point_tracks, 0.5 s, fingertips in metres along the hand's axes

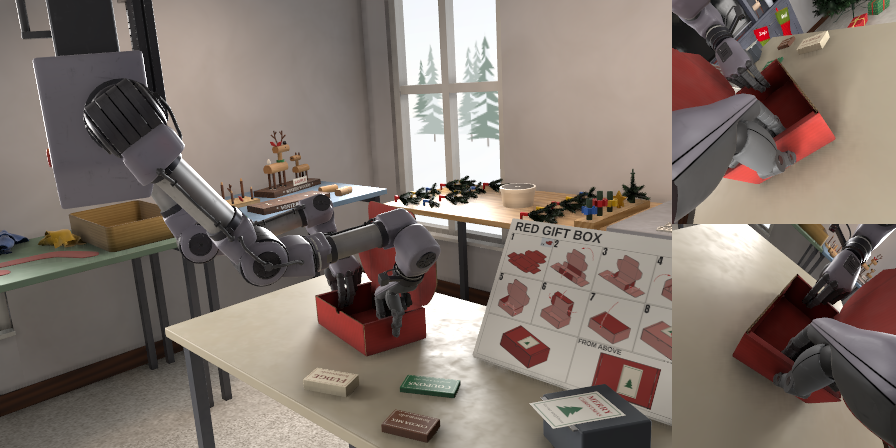R 124 230 1422, 12 98 18, -46 -11 88, 6, tips 15 37 124, 21 58 125, 5 58 124, -12 43 56, -28 40 50. L 14 194 1618, 11 98 18, -47 -11 88, 6, tips 16 -33 124, 21 -54 125, 5 -54 125, -12 -43 56, -28 -40 51. Base. Camera 1366, -9 -97 -23
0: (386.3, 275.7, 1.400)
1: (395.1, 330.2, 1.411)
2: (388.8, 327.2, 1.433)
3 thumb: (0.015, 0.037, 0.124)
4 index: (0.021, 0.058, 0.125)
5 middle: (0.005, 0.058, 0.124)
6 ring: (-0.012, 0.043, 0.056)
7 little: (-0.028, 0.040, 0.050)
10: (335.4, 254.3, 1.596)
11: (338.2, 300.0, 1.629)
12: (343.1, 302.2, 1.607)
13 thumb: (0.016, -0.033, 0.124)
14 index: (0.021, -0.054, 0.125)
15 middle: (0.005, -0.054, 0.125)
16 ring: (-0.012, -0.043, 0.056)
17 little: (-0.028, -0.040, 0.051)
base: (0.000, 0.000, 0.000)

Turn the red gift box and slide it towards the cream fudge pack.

0: (386.3, 275.9, 1.400)
1: (397.3, 331.4, 1.402)
2: (386.7, 326.5, 1.440)
3 thumb: (0.015, 0.027, 0.124)
4 index: (0.023, 0.067, 0.125)
5 middle: (0.005, 0.069, 0.124)
6 ring: (-0.012, 0.042, 0.060)
7 little: (-0.027, 0.039, 0.054)
10: (335.4, 254.4, 1.596)
11: (336.5, 299.4, 1.637)
12: (344.7, 303.1, 1.599)
13 thumb: (0.016, -0.025, 0.124)
14 index: (0.022, -0.066, 0.125)
15 middle: (0.005, -0.066, 0.125)
16 ring: (-0.012, -0.042, 0.060)
17 little: (-0.028, -0.039, 0.054)
